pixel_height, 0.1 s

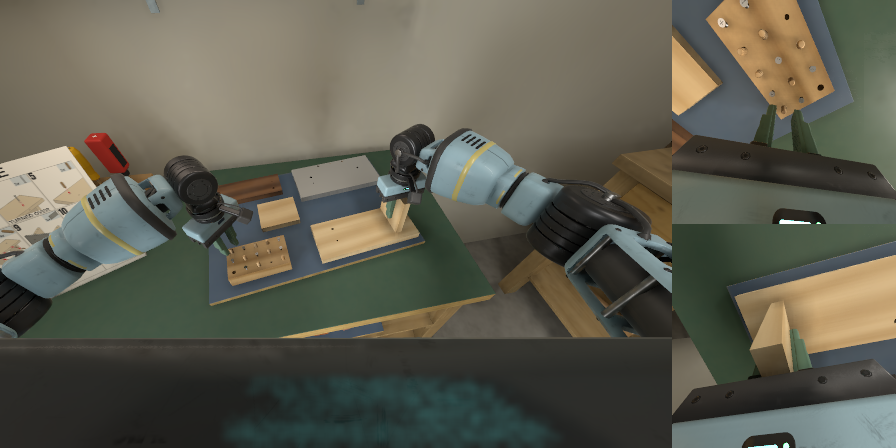R 160 507 469, -1 100 0, -95 -1 -32, 18. L -263 506 355, 0 100 1, -45 1 -89, 22. Base. Head 0 50. Camera 584, 0 77 64, 100 0 0

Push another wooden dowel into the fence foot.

R392212072500500502482 L229248065500500500500
